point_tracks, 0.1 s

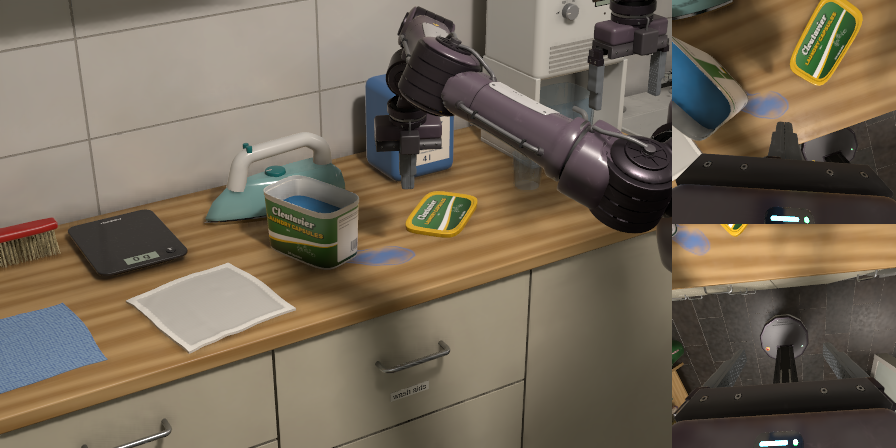R 459 -206 1776, 3 90 44, 88 -24 41, 110. L 125 -75 1956, 3 84 55, 100 -5 2, 0. Camera 958, -3 -89 -45
0: (630.7, 19.4, 1.723)
1: (592.1, 101.1, 1.750)
2: (655.6, 85.6, 1.803)
10: (406.9, 118.8, 1.891)
11: (412.3, 179.5, 1.957)
12: (400.9, 180.1, 1.956)

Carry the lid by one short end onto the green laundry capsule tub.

0: (630.6, 19.4, 1.723)
1: (592.0, 101.1, 1.750)
2: (655.4, 85.7, 1.803)
10: (407.3, 118.4, 1.892)
11: (424.4, 178.6, 1.958)
12: (390.1, 180.0, 1.958)
